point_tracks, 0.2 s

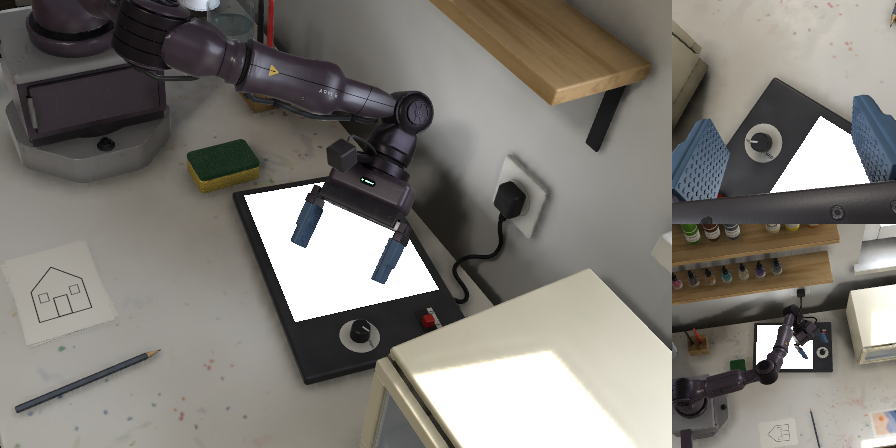R 6 35 899, -42 91 -4, -87 -39 29, 94. Camera 781, 9 -71 -70
0: (383.6, 159.6, 0.905)
1: (384.3, 273.3, 0.883)
2: (298.0, 233.6, 0.916)

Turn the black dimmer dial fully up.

done
